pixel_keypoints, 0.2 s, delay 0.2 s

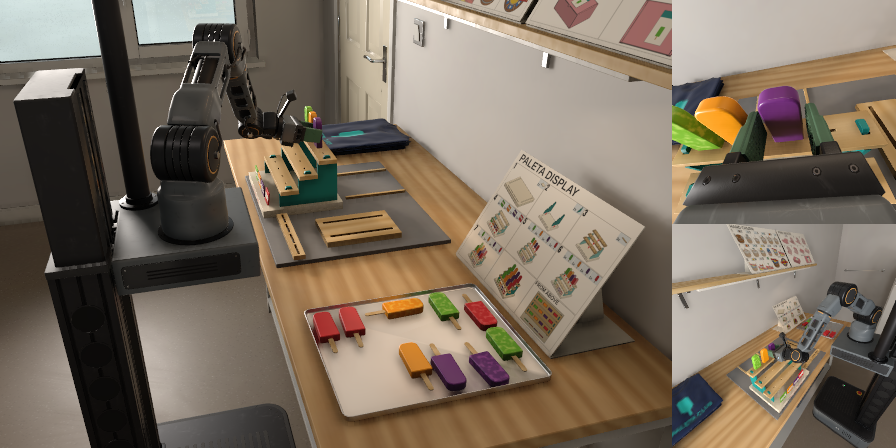R -62 -263 1783, 94 11 33, 26 43 -87, 49. Base. Camera 775, -1 -89 -45

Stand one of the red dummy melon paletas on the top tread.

R429350494467356492472365496 B500500500
